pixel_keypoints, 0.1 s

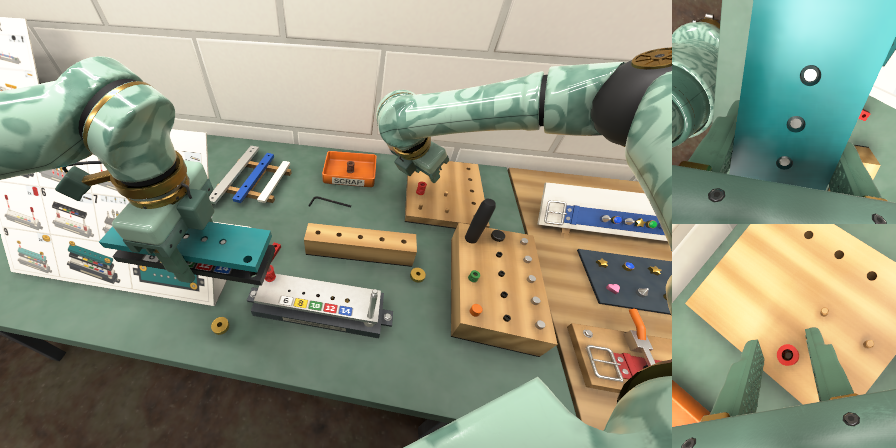R 199 -115 687, 45 27 85, 64 58 -51, 35. L -193 41 433, 0 66 75, 18 -74 65, 58. Base. Head -22 49. Camera 524, 0 -66 -75

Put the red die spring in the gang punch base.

R575388514 L323444492371513487348572502 B500500500 E499500
